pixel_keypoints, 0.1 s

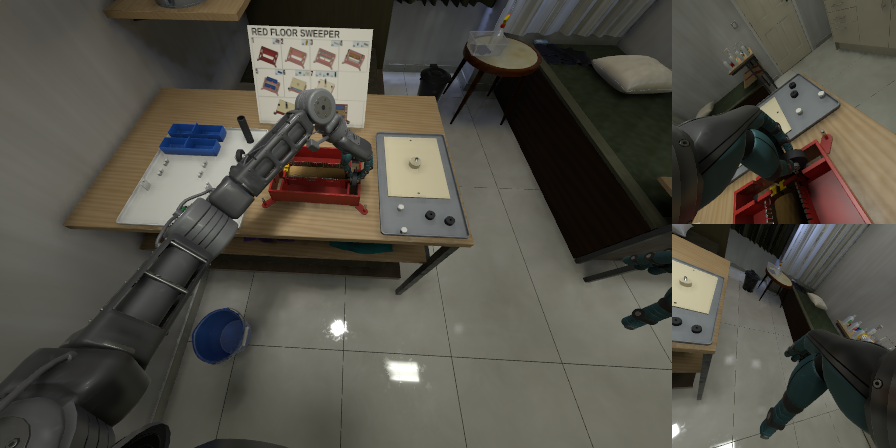R 480 106 360, 0 49 87, 58 -71 40, 96, tips 15 -12 123, 21 106 124, 4 106 125, -13 107 122. L 56 -148 661, 0 47 88, -100 -7 4, 10, tips 15 -35 124, 24 -60 125, 6 -60 125, -10 -42 56. Base. Head 19 61. Camera 1444, 0 -48 -88

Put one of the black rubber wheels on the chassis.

R889561499 L521376502515424501521424502t501493498i499504499m500504499r500500500 B500500500
